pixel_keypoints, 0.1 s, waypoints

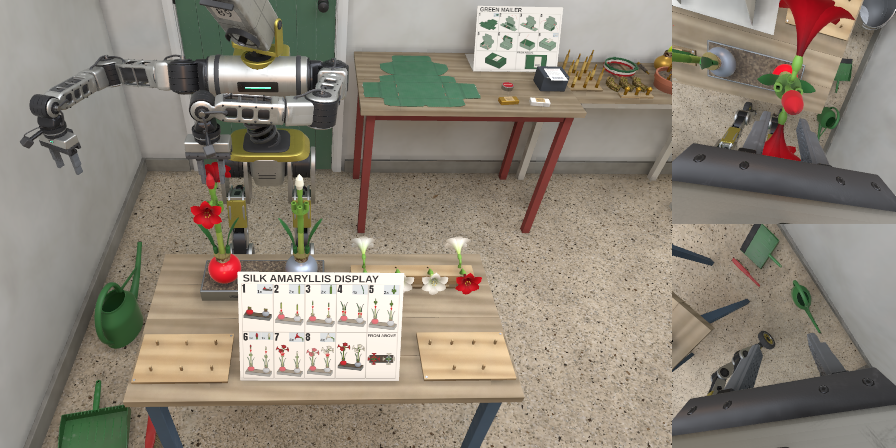R -815 -175 1594, -3 73 68, -91 -30 29, 64. L -326 -121 1383, -3 77 63, -100 0 -4, 37. Base. Camera 1254, 3 -73 -68

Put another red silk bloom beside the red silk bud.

R221364500 L371356485365416487387416487 B500500500
